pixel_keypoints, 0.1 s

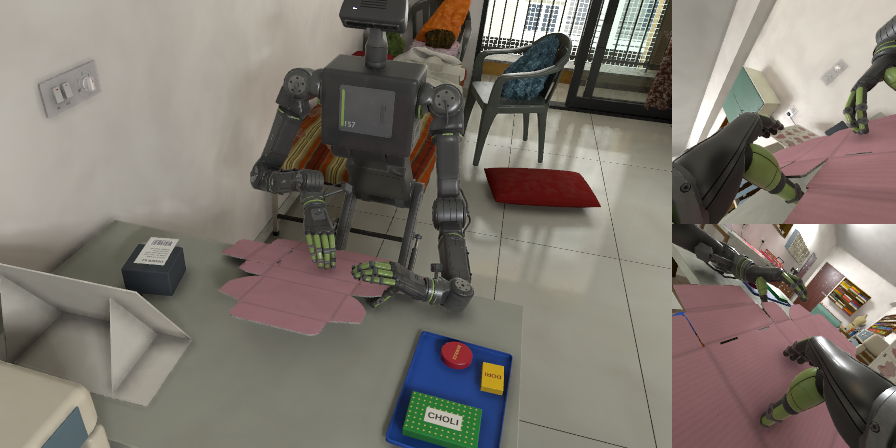R -25 92 1507, 6 97 24, 21 22 -95, 94, tips 16 -8 124, 21 101 125, 4 101 125, -12 102 122, -28 101 104. L 71 151 1336, -92 34 19, 39 76 52, 96, tips 15 12 123, 21 -105 124, 4 -106 125, -13 -107 122, -28 -104 102. Base. Camera 1703, 3 -84 -55

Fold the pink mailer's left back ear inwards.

R489491488486537500495566499t500500500i500500500r500500500l501500500 L576568500537617500520566500t500500500i500500500m500500500 B500500500
